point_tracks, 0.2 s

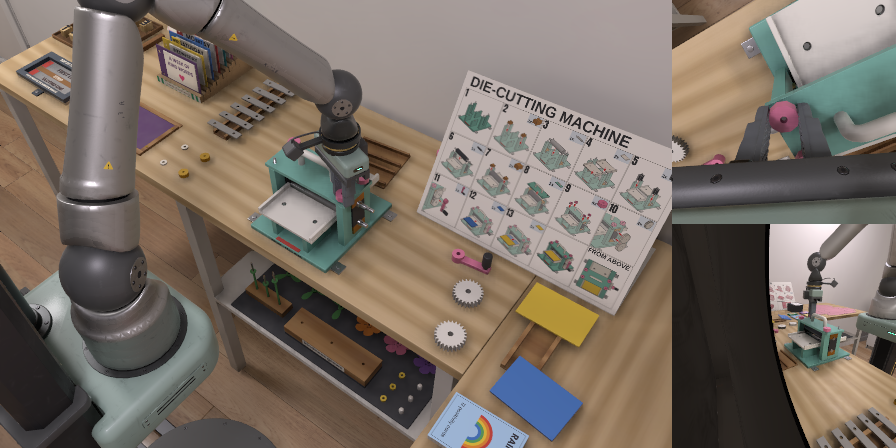R 14 -55 1178, 5 67 74, -50 -63 59, 24. Camera 981, -5 -67 -74
0: (339.7, 143.4, 1.089)
1: (348.9, 200.5, 1.165)
2: (336.4, 186.0, 1.191)

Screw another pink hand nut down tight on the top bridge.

0: (339.0, 143.1, 1.088)
1: (352.5, 200.8, 1.162)
2: (332.3, 185.9, 1.191)
